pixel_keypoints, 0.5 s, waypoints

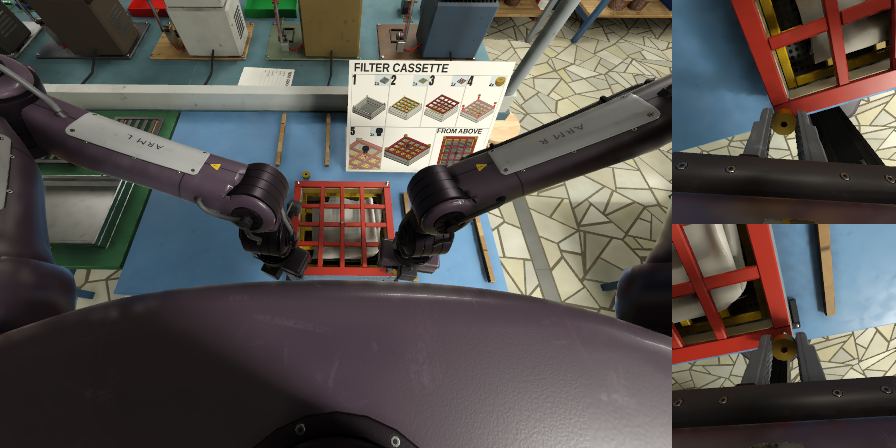R 141 104 585, 0 42 91, 99 12 -6, 24. L -109 102 587, 0 42 91, 91 37 -17, 23. Base. Camera 669, 0 -42 -91

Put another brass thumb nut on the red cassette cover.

R572542516554565512563568514 L443541514457568515449562509 B500500500
